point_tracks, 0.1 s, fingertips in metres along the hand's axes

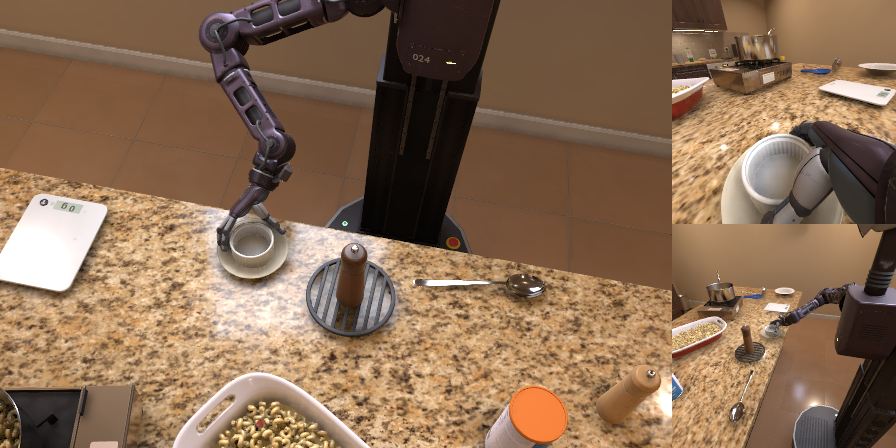R -169 36 1345, 22 94 26, -94 27 -19, 81, tips 12 -23 96, 18 101 96, 3 102 97, -11 102 95, -24 99 77. Camera 1168, 4 -57 -82
0: (237.9, 185.1, 1.314)
1: (276.3, 233.9, 1.355)
2: (229.2, 247.6, 1.335)
3 thumb: (0.012, -0.023, 0.096)
4 index: (0.018, 0.101, 0.096)
5 middle: (0.003, 0.102, 0.097)
6 ring: (-0.011, 0.102, 0.095)
7 little: (-0.024, 0.099, 0.077)

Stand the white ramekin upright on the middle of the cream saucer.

0: (235.6, 175.5, 1.303)
1: (274.4, 225.0, 1.344)
2: (226.9, 238.6, 1.324)
6 ring: (-0.011, 0.103, 0.095)
